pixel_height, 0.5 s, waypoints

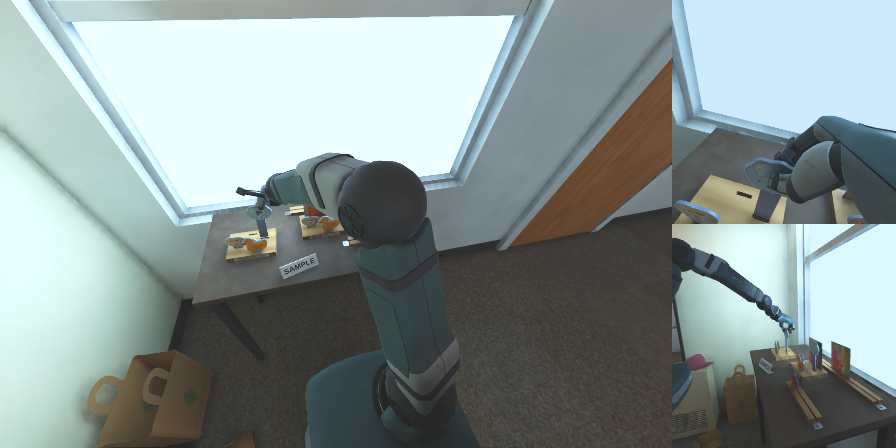R -258 502 562, -50 87 -2, -5 -1 100, 0, tips 16 39 124, 24 52 125, 7 54 125. Camera 664, 0 71 70, 100 0 0

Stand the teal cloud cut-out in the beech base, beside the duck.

R259212151t501514495i498493497m500494497
